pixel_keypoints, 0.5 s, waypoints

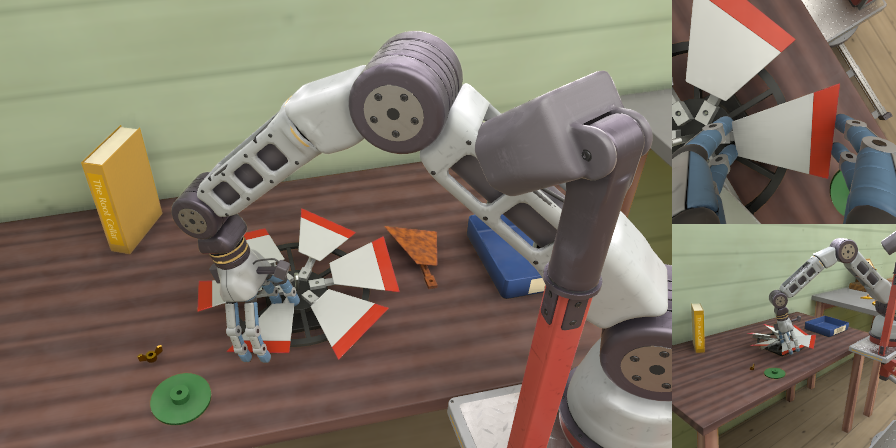R -111 171 1077, 32 79 52, -31 61 -73, 111, tips 19 -64 147, 18 63 147, -18 63 148, -18 -64 147. Base. Camera 884, -4 -78 -63

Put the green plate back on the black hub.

R405567497449602502416695493t500493500i500507500m500507500r500493500 B500500500
